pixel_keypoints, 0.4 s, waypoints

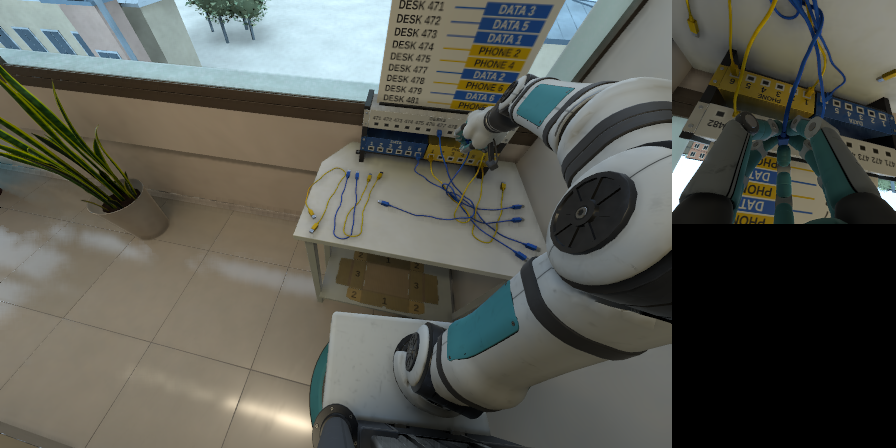R 397 -254 676, 13 -7 99, -68 -74 4, 17, tips 0 -15 144, 12 -3 146, 7 10 146, -14 19 145, -12 -5 146. Base. Camera 616, 0 -59 -81

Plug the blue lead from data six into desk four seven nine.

R642362592626384577622375575t500511494i478507485m487481484r511485490l521508486 B500500500
